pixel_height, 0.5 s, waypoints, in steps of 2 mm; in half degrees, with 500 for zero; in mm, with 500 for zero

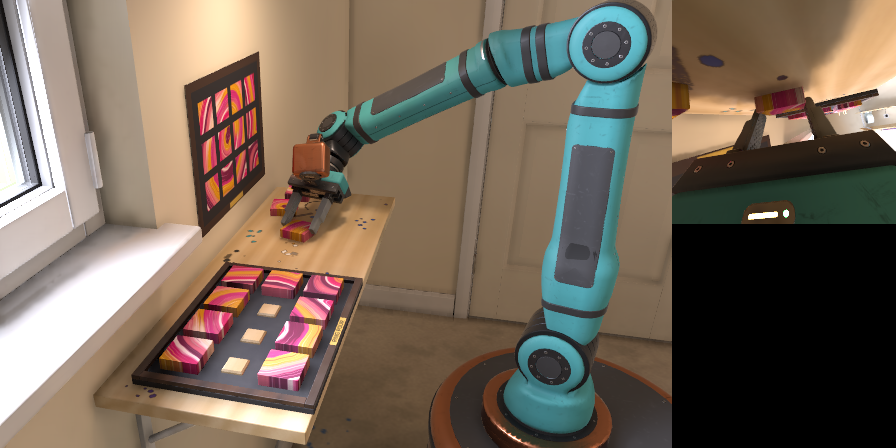R -70 506 1084, -37 60 -71, 89 0 -46, 54. Camera 1372, 0 42 91, 100 0 0

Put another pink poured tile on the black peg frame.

R296211453500517501490
